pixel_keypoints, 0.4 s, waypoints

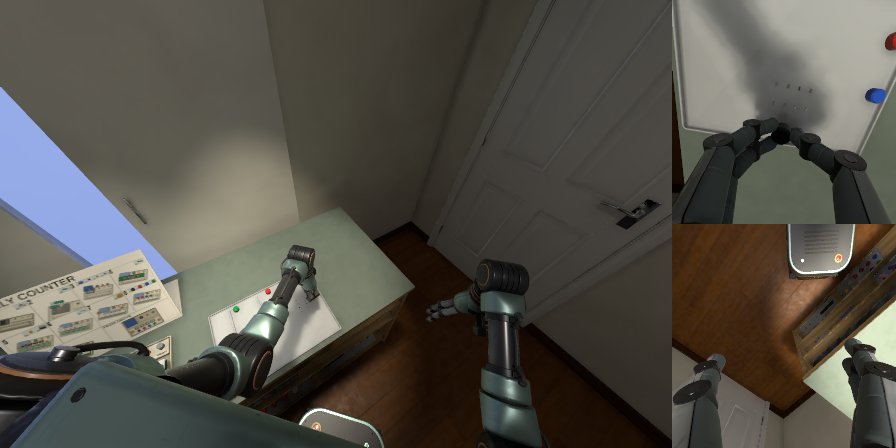R 346 275 638, 0 69 72, -97 -17 16, 126, tips 0 -75 146, 12 74 147, -12 74 147. L -107 266 866, 0 69 72, -63 -56 54, 11, tips 0 14 145, 12 -14 146, -12 -15 147. Base. Head 14 46. Camera 1664, 0 -69 -72

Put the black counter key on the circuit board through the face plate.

R638614499 L425606434430627435435630447t500482491i500513494m500516493 B500500500
